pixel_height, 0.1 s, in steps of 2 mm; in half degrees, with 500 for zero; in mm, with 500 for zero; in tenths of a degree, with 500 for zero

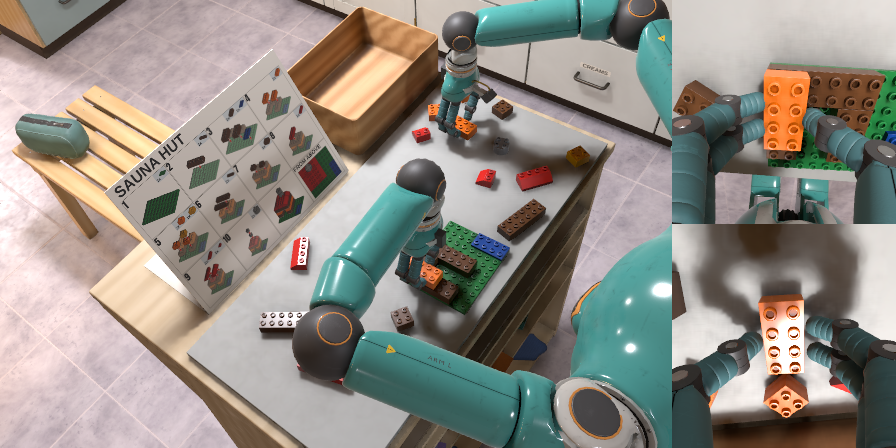R 130 1054 1029, 1 100 0, -70 1 -72, 33, tips 0 -25 145, 12 25 146, -12 26 146. L 24 1027 653, -1 100 -1, 60 2 80, 25, tips 0 22 145, 12 -21 146, -12 -21 146. Base. Camera 1951, -10 80 59, 99 13 0

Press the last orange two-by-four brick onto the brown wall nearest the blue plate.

R459121448500500500490t500506500i500495500m500495500 L422268461500500500485t500476489i500520492m500520492 B500500500
